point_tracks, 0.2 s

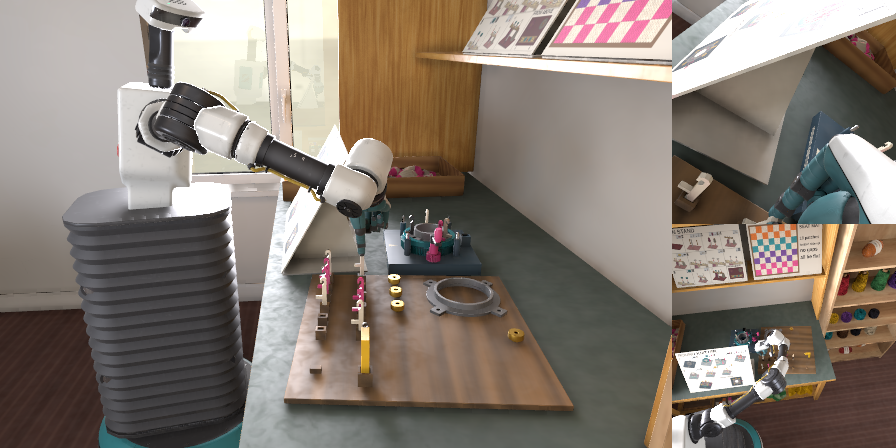R 53 46 998, 2 94 34, 9 -34 93, 0, tips 15 36 125, 17 50 125, 6 45 64, -10 42 57, -22 41 52. Base. Camera 477, -2 -94 -34
0: (361.0, 189.1, 0.957)
1: (360.6, 247.6, 0.989)
2: (361.0, 243.8, 1.008)
3: (0.015, 0.036, 0.125)
4: (0.017, 0.050, 0.125)
5: (0.006, 0.045, 0.064)
6: (-0.010, 0.042, 0.057)
7: (-0.022, 0.041, 0.052)
base: (0.000, 0.000, 0.000)

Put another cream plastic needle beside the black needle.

0: (360.9, 182.0, 0.952)
1: (360.5, 241.0, 0.984)
2: (360.9, 237.3, 1.002)
3: (0.017, 0.051, 0.120)
4: (0.018, 0.044, 0.122)
5: (0.006, 0.045, 0.063)
6: (-0.010, 0.043, 0.056)
7: (-0.022, 0.041, 0.051)
